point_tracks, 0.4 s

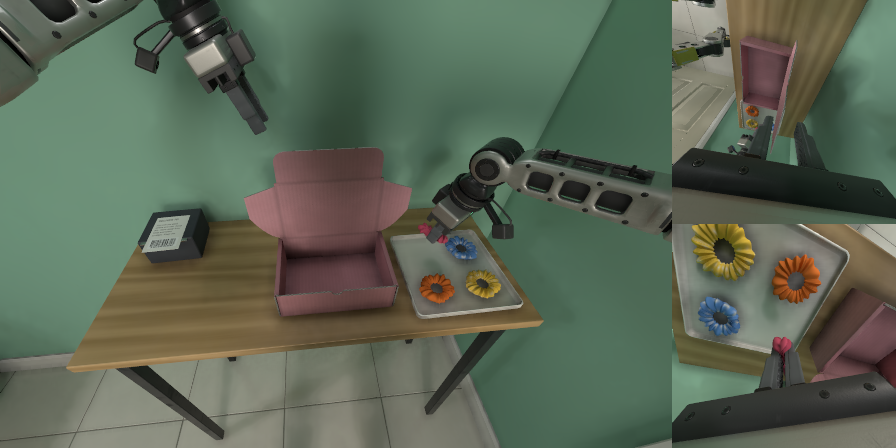R 212 25 593, -17 58 80, -76 44 -48, 5. L -126 -169 450, 37 65 66, -10 -68 73, 30. Base. Camera 528, 0 -74 -68
0: (464.4, 198.0, 0.498)
1: (437.5, 231.8, 0.599)
2: (430.5, 237.2, 0.587)
10: (207.4, 38.6, 0.371)
11: (259.0, 113.2, 0.468)
12: (255.8, 125.7, 0.432)
base: (0.000, 0.000, 0.000)

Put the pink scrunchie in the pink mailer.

0: (425.0, 205.5, 0.459)
1: (409.1, 241.1, 0.560)
2: (397.7, 244.7, 0.552)
10: (207.4, 38.4, 0.371)
11: (259.0, 113.1, 0.468)
12: (255.8, 125.6, 0.431)
